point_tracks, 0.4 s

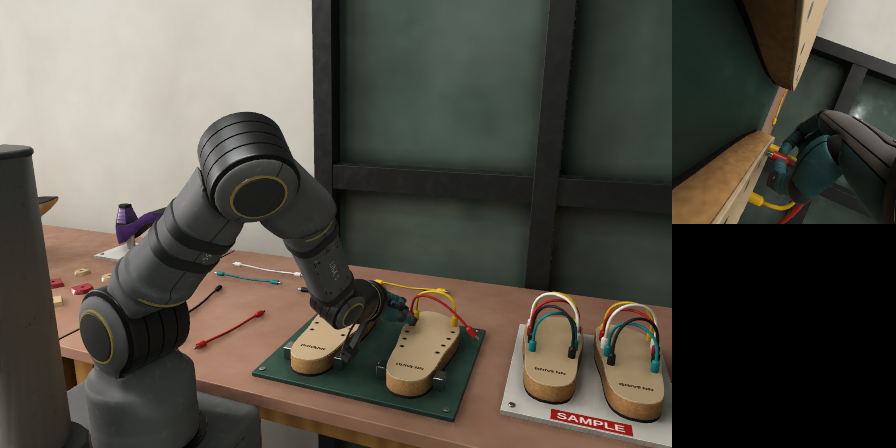R 136 161 956, 86 39 33, -21 -33 92, 1, tips 14 29 91, 16 46 92, 5 38 52. Base. Camera 454, -1 -97 -26
0: (354.5, 291.4, 0.917)
1: (414.9, 318.1, 0.947)
2: (410.9, 312.3, 0.966)
3: (0.014, 0.029, 0.091)
4: (0.016, 0.046, 0.092)
5: (0.005, 0.038, 0.052)
base: (0.000, 0.000, 0.000)

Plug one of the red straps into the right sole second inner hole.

0: (354.5, 293.8, 0.918)
1: (414.7, 320.4, 0.948)
2: (410.9, 314.8, 0.966)
3: (0.018, 0.049, 0.079)
4: (0.021, 0.027, 0.077)
